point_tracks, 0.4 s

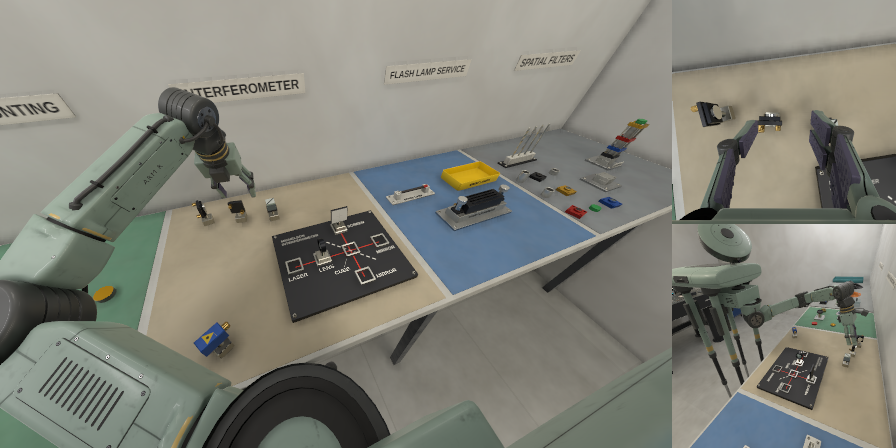R -274 -95 623, -6 42 91, 98 -16 14, 66. Base. Camera 492, 0 -71 -70
0: (218.5, 159.8, 0.514)
1: (220.1, 191.0, 0.617)
2: (252.3, 186.7, 0.629)
base: (0.000, 0.000, 0.000)

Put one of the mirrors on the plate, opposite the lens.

0: (208.8, 159.6, 0.519)
1: (212.0, 190.9, 0.621)
2: (244.2, 186.7, 0.633)
